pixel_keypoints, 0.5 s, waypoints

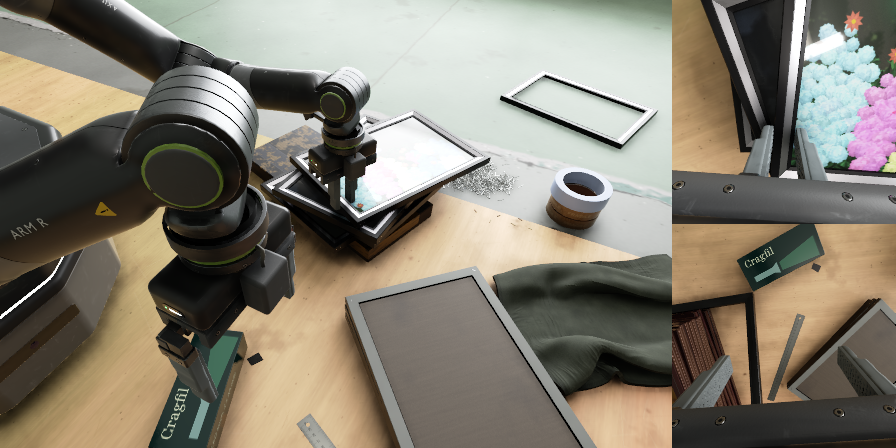R -81 99 405, 0 71 70, 48 -62 62, 110. L 12 -47 812, 1 71 71, 83 -40 39, 22. Camera 647, 0 -71 -70

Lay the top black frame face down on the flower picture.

R387527500364749500449585500 L482410445489488446479495456
